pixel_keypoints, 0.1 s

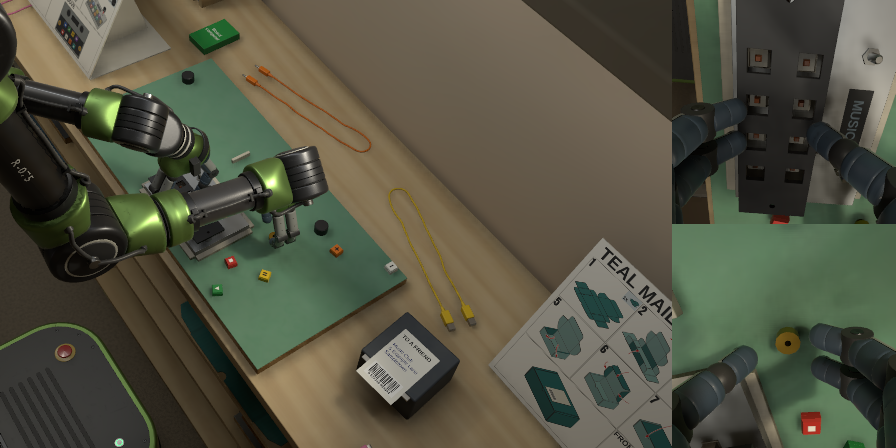R -111 5 1425, -10 59 80, 48 74 -48, 33, tips 0 -26 146, 12 24 147, -12 24 147. L -265 -49 1430, -11 59 80, 80 -42 43, 38, tips 0 23 145, 12 -32 147, -12 -31 147. Base. Camera 1215, 10 -59 -80

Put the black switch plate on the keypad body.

R440440500432489499443518501t500500500i500500500m500500500 L348395504361454501341469506t500493498i500505499m500506499 B500500500
